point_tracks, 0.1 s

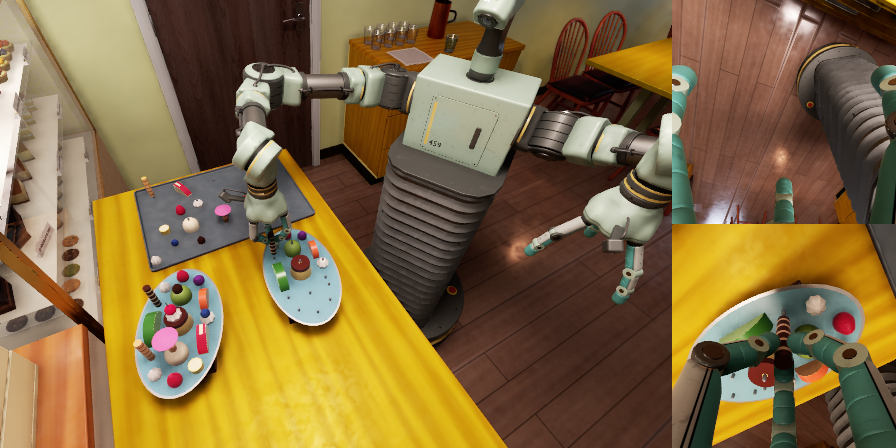R -156 30 796, -4 67 74, 63 -56 54, 9, tips 0 -12 146, 10 6 146, -11 7 146. L 432 59 586, -4 67 74, -98 -16 9, 142, tips 0 82 147, 71 -41 147, -71 -41 147. Base. Camera 766, 4 -67 -74
0: (264.0, 199.5, 0.707)
1: (265.5, 239.1, 0.788)
2: (274.2, 232.1, 0.804)
3: (0.000, -0.012, 0.146)
4: (0.010, 0.006, 0.146)
5: (-0.011, 0.007, 0.146)
10: (625.9, 208.9, 0.497)
11: (531.5, 248.8, 0.593)
12: (627.6, 264.4, 0.579)
13: (0.000, 0.082, 0.147)
14: (0.071, -0.041, 0.147)
15: (-0.071, -0.041, 0.147)
base: (0.000, 0.000, 0.000)

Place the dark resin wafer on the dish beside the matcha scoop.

0: (264.0, 200.1, 0.709)
1: (266.8, 238.7, 0.792)
2: (272.9, 233.8, 0.803)
3: (0.000, 0.000, 0.139)
4: (-0.007, -0.004, 0.135)
5: (0.005, -0.003, 0.136)
10: (625.2, 208.0, 0.498)
11: (531.0, 248.1, 0.594)
12: (627.1, 263.7, 0.579)
